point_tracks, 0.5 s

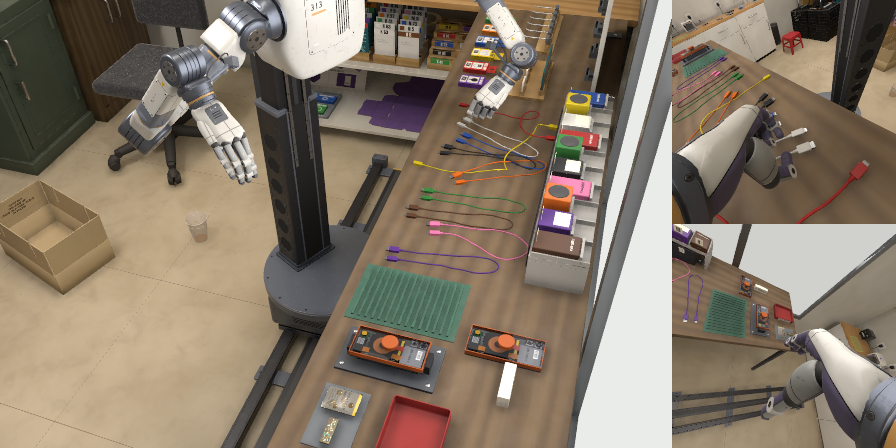R -213 -130 1472, 6 75 66, 66 46 -59, 96, tips 15 -12 123, 21 106 124, 4 106 125, -13 107 122, -28 104 102. L 430 -339 2146, -19 55 81, 68 -52 52, 13, tips 17 -27 107, 17 -67 108, 7 -44 74, -10 -40 66, -21 -39 59. Base. Camera 1237, -6 -75 -66
0: (224.6, 113.0, 1.393)
1: (218.7, 150.2, 1.506)
2: (250.5, 172.9, 1.438)
3: (0.015, -0.012, 0.123)
4: (0.021, 0.106, 0.124)
5: (0.004, 0.106, 0.125)
6: (-0.013, 0.107, 0.122)
7: (-0.028, 0.104, 0.102)
10: (489.4, 85.1, 2.049)
11: (477.9, 110.5, 2.154)
12: (471.8, 115.2, 2.138)
13: (0.017, -0.027, 0.107)
14: (0.017, -0.067, 0.108)
15: (0.007, -0.044, 0.074)
16: (-0.010, -0.040, 0.066)
17: (-0.021, -0.039, 0.059)
base: (0.000, 0.000, 0.000)

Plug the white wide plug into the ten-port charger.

0: (224.4, 112.8, 1.393)
1: (218.5, 150.1, 1.506)
2: (250.4, 172.7, 1.438)
10: (488.7, 86.9, 2.051)
11: (477.7, 112.1, 2.157)
12: (471.2, 116.7, 2.141)
14: (0.017, -0.066, 0.108)
